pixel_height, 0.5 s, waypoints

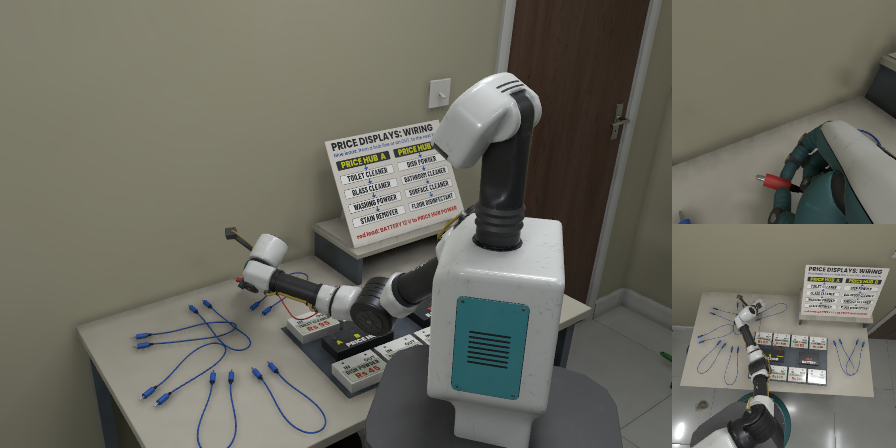R -227 854 1457, -48 87 12, 23 -1 97, 1, tips 17 35 106, 19 57 108, 7 44 64, -9 41 57, -21 40 52. Base. Camera 899, 1 42 91, 100 -2 0

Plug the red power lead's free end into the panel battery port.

R245278059499494496499t501506497i501494497m500500499r499502498l500502498 B500500500
